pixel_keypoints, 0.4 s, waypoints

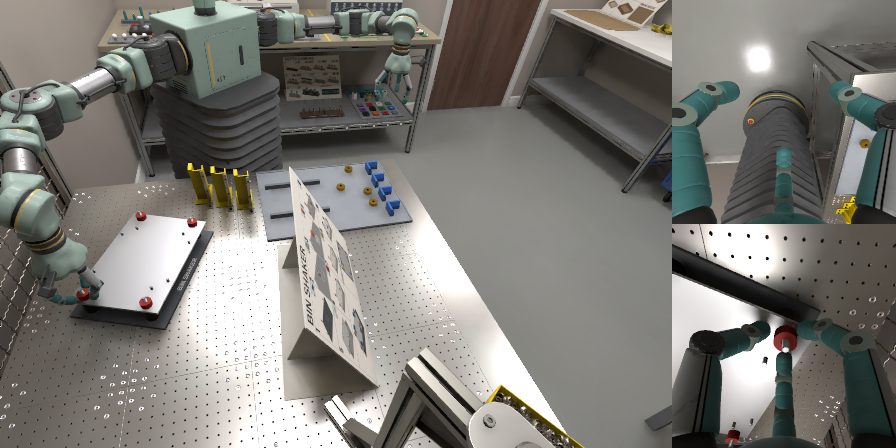R -548 147 805, -4 73 68, -97 -18 13, 32, tips 0 -24 147, 21 12 146, -21 12 147. L 212 -478 1375, -5 72 69, 64 56 -53, 94, tips 0 55 146, 47 -27 147, -47 -27 147. Base. Camera 767, 6 -72 -69

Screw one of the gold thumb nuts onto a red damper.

R234494476271559478246552478t500497500i503502500m497501500 L562257500566314502546299498i501500500m500500499 B500500500
